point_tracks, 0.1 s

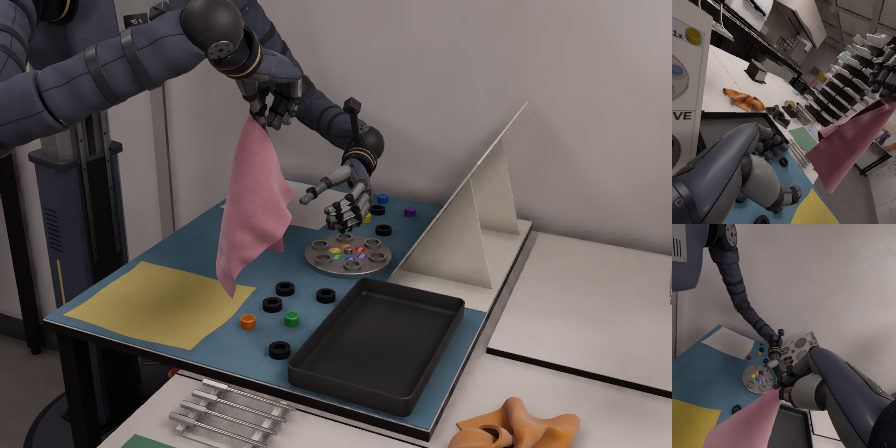R -108 -155 1090, -4 72 69, 55 -56 62, 0, tips 12 45 125, 22 52 126, 4 52 126, -13 47 122, -28 49 109. L -28 -31 1285, -76 49 -43, -63 -35 70, 52, tips 15 -13 124, 21 -80 125, 4 -80 125, -13 -81 122, -27 -83 109. Base. Camera 670, 2 -91 -41
0: (257.9, 41.4, 1.007)
1: (255.8, 118.7, 1.084)
2: (264.3, 112.1, 1.097)
3: (0.012, 0.045, 0.125)
4: (0.022, 0.052, 0.126)
5: (0.004, 0.052, 0.126)
6: (-0.013, 0.047, 0.122)
7: (-0.028, 0.049, 0.109)
10: (370.6, 171.6, 1.337)
11: (305.9, 197.5, 1.310)
12: (331.8, 211.6, 1.260)
13: (0.015, -0.013, 0.124)
14: (0.021, -0.080, 0.125)
15: (0.004, -0.080, 0.125)
16: (-0.013, -0.081, 0.122)
17: (-0.027, -0.083, 0.109)
base: (0.000, 0.000, 0.000)

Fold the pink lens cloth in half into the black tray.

0: (255.2, 40.8, 1.017)
1: (250.8, 117.5, 1.093)
2: (258.1, 110.8, 1.106)
3: (0.016, 0.059, 0.120)
4: (0.020, 0.044, 0.123)
5: (0.004, 0.047, 0.124)
10: (370.3, 176.1, 1.341)
11: (304.6, 198.9, 1.314)
12: (329.5, 213.2, 1.263)
13: (0.015, -0.013, 0.125)
14: (0.021, -0.080, 0.126)
